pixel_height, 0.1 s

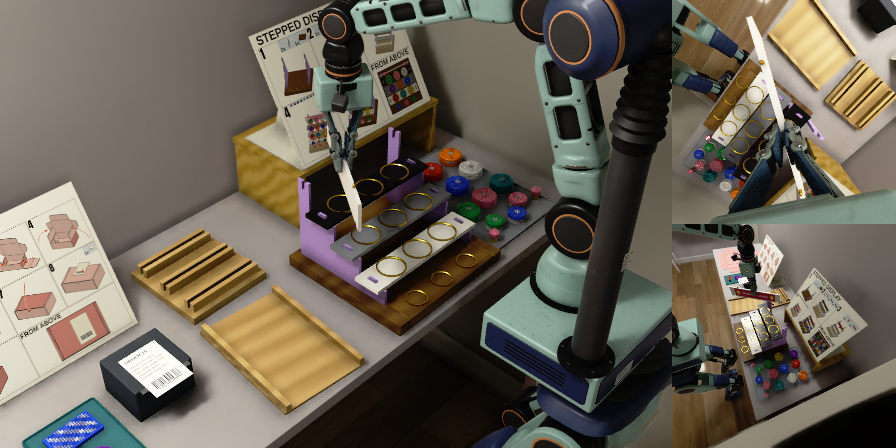R 4 913 1390, -1 100 0, -98 -1 -19, 5. Base. Camera 1206, -1 61 79, 100 1 0

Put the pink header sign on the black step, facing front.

R344153291500519500495
